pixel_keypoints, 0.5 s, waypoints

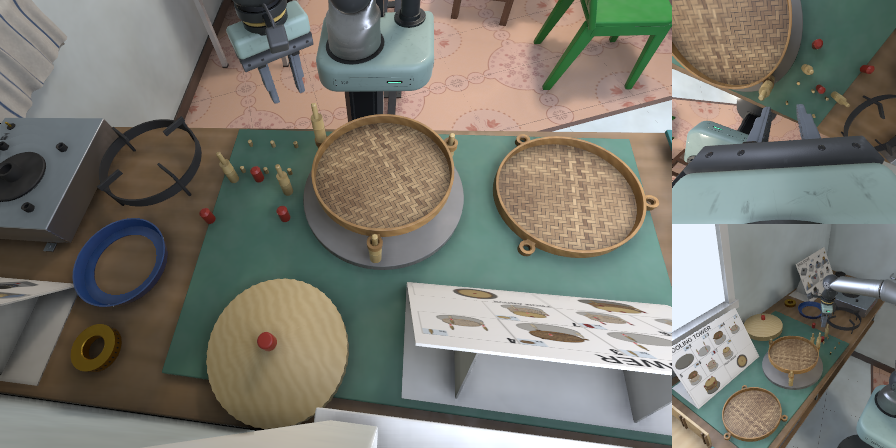R -83 -228 615, 12 48 87, -90 42 -11, 36. Camera 668, -11 -46 -88

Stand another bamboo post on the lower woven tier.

R347281648393355615365373616
